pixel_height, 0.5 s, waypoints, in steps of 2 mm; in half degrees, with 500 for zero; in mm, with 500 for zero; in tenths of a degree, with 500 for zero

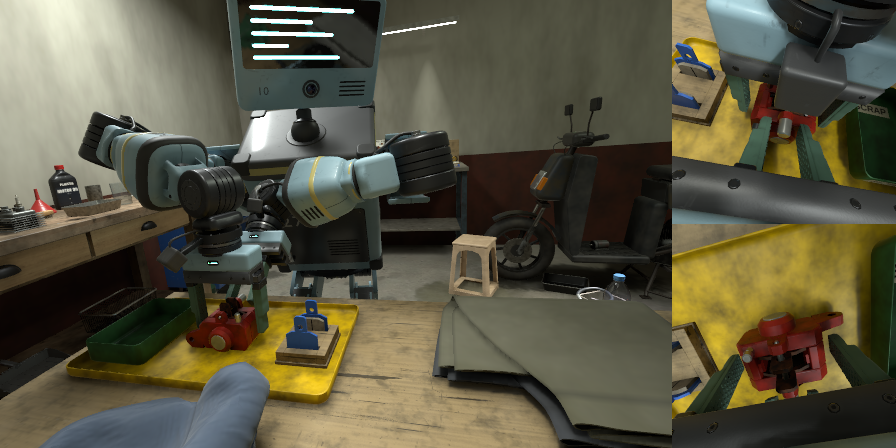R -187 260 494, -1 100 0, -97 -1 24, 96. L -177 237 534, -18 64 -75, -97 0 24, 30. Base. Camera 1097, -2 23 97, 100 8 0

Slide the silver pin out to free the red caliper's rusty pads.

R231320419500500500474 L243294430500500500470 B500500500
